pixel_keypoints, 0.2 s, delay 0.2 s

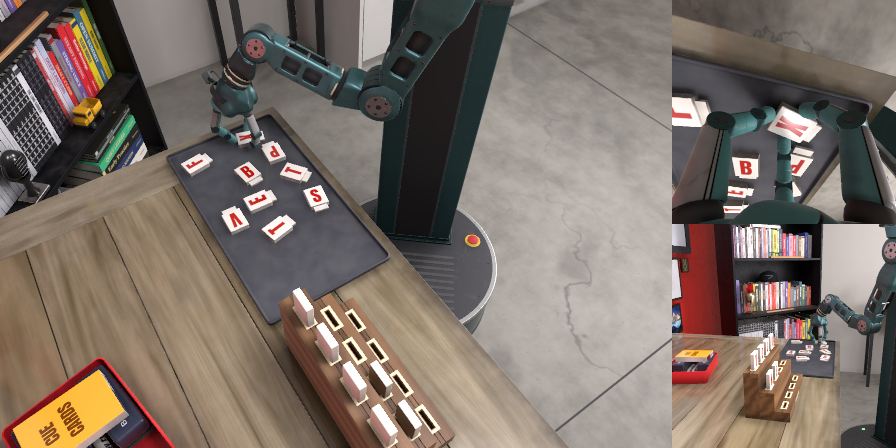R -217 -201 1201, 1 61 79, 96 -23 16, 37, tips 0 -21 151, 25 15 152, -27 15 152. Base. Camera 1587, -1 -61 -79

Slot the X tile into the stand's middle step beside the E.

R397305497398370499414364496t500521489i466480479m534480479 B500500500
